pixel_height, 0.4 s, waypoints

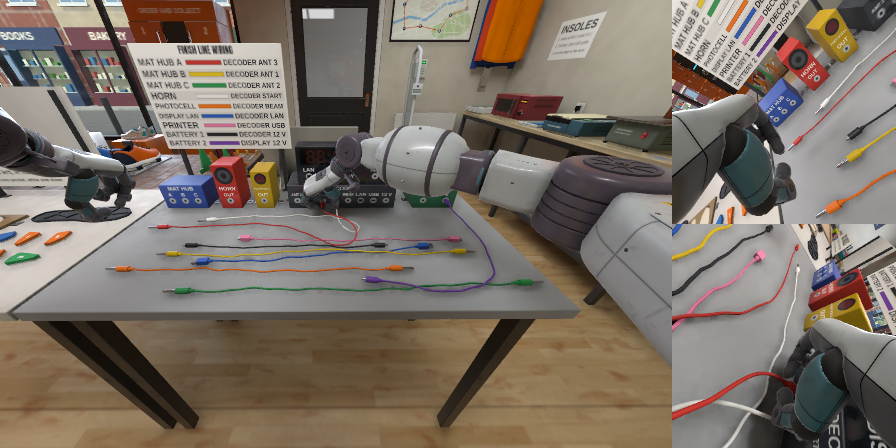R -46 373 673, 8 92 39, -99 4 11, 7, tips 24 38 133, 27 77 135, 9 54 84. L -496 247 433, -27 96 10, -1 10 -100, 5, tips 24 -40 133, 26 -77 135, 9 -54 93. Base. Head 0 33. Camera 397, 0 55 84, 100 0 0

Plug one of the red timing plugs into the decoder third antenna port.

R322207023490503503499t501501501i499500501m500500509 L112210149500500500501t500501500i500500500m500500500 B500500500
